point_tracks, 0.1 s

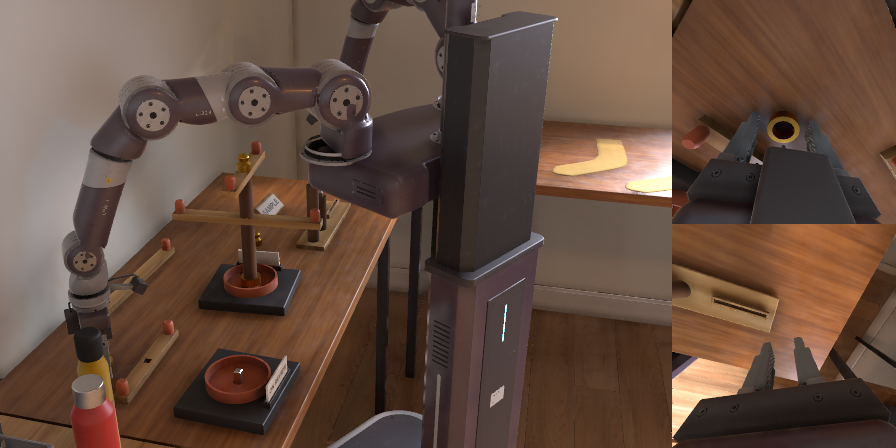R 28 -149 2060, 1 90 44, -23 -42 88, 30. L -425 249 1438, 1 90 43, -38 -40 83, 66. Base. Camera 856, -1 -90 -43
0: (346.0, 120.9, 2.007)
1: (348.3, 168.8, 2.038)
2: (343.7, 161.9, 2.081)
10: (90.4, 304.0, 1.386)
11: (96.4, 348.4, 1.474)
12: (102.9, 374.3, 1.403)
base: (0.000, 0.000, 0.000)

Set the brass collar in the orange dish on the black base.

0: (345.9, 120.9, 2.007)
1: (348.3, 168.8, 2.038)
2: (343.7, 161.9, 2.081)
10: (90.4, 304.3, 1.387)
11: (97.9, 354.5, 1.458)
12: (101.3, 368.3, 1.419)
